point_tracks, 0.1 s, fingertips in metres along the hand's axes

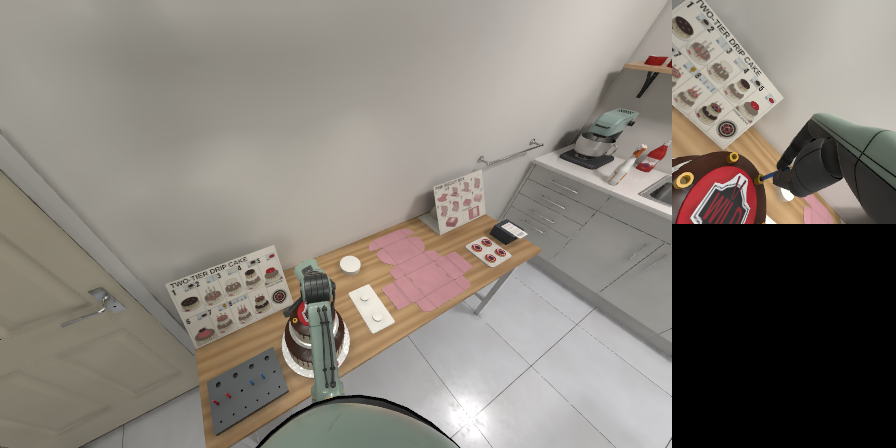R -85 220 854, 17 57 80, -47 -67 57, 0, tips 19 46 149, 22 68 151, 8 52 82, -13 50 73. Base. Head 13 42. Camera 1816, 0 -74 -67
0: (301.5, 271.2, 0.758)
1: (312.2, 287.4, 0.849)
2: (309.9, 282.8, 0.860)
3 thumb: (0.019, 0.046, 0.149)
4 index: (0.022, 0.068, 0.151)
5 middle: (0.008, 0.052, 0.082)
6 ring: (-0.013, 0.050, 0.073)
base: (0.000, 0.000, 0.000)
head: (0.224, 0.734)

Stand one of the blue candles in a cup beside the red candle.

0: (301.7, 272.8, 0.763)
1: (312.4, 288.6, 0.854)
2: (310.0, 284.0, 0.866)
3 thumb: (0.019, 0.053, 0.148)
4 index: (0.023, 0.062, 0.149)
head: (0.223, 0.734)
